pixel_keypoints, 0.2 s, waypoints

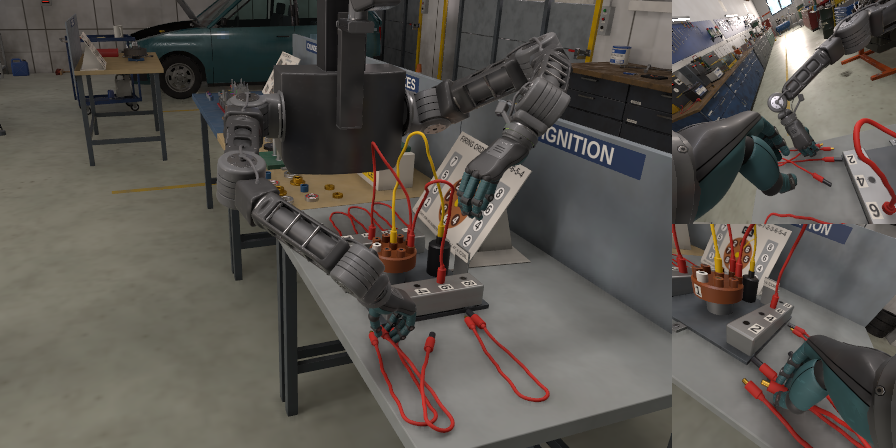R 98 213 1151, -13 81 58, 89 -16 42, 10, tips 15 34 124, 21 58 126, 4 59 125, -13 55 122. L 266 -33 1087, -9 87 49, 80 -23 56, 28, tips 15 -25 124, 21 -69 125, 4 -68 125, -13 -68 122. Base. Camera 1500, 2 -92 -39

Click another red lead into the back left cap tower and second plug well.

R576588506559656507568652504t502515495i499489496m501495497r500498499 L651385500646469500629477500t500500500i501500500m500499500r500500500 B500496473
